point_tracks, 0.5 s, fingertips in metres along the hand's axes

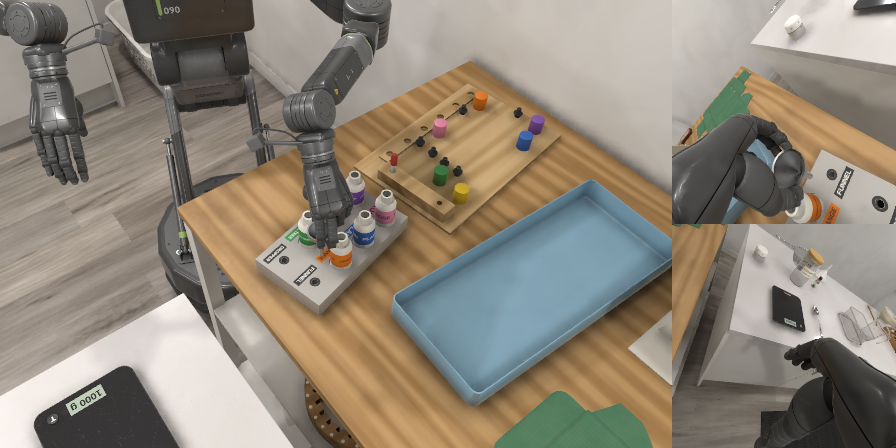R -451 -126 1098, 0 64 77, 22 75 -62, 96, tips 15 -12 123, 21 106 124, 4 106 125, -13 107 122, -28 104 102. L -28 12 1146, 0 64 77, -30 -73 61, 44, tips 15 -16 124, 24 -75 126, 7 -74 125, -10 -41 58, -21 -41 52. Base. Camera 1081, 0 -64 -77
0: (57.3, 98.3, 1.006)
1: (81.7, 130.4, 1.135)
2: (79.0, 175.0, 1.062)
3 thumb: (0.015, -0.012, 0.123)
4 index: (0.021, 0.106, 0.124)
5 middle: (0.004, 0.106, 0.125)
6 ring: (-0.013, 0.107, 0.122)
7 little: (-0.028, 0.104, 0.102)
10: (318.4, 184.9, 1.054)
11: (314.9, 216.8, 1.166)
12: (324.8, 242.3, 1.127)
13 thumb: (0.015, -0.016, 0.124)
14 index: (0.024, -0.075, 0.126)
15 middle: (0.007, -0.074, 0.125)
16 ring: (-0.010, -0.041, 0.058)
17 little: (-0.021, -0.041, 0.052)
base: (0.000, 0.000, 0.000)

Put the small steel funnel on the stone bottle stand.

0: (57.4, 98.0, 1.006)
1: (81.6, 130.2, 1.134)
2: (79.0, 174.9, 1.062)
10: (311.0, 215.2, 1.098)
11: (309.3, 246.4, 1.205)
12: (316.4, 265.9, 1.175)
13 thumb: (0.016, -0.024, 0.123)
14 index: (0.023, -0.070, 0.124)
15 middle: (0.007, -0.071, 0.124)
17 little: (-0.021, -0.040, 0.053)
